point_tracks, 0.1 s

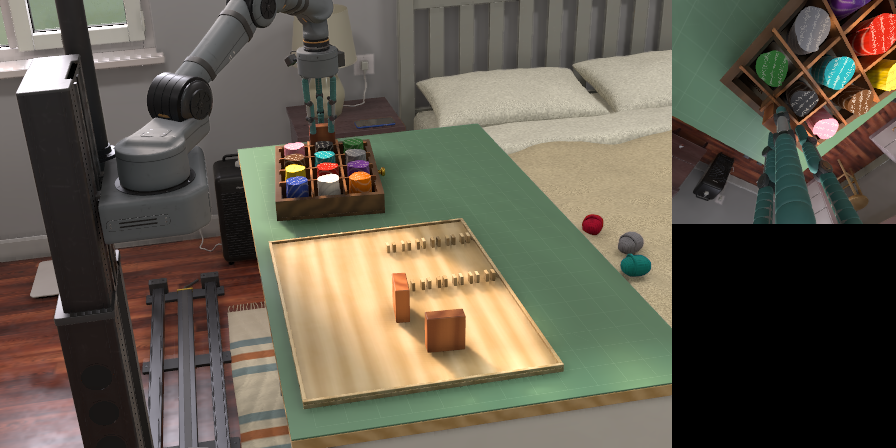R -36 -248 2242, 6 90 44, 6 43 -90, 37. Base. Camera 861, -5 -90 -44
0: (317.8, 79.0, 2.190)
1: (320.3, 121.3, 2.268)
2: (321.4, 128.8, 2.216)
base: (0.000, 0.000, 0.000)

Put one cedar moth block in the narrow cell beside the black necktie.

0: (317.8, 80.9, 2.192)
1: (320.4, 123.4, 2.267)
2: (321.4, 130.2, 2.221)
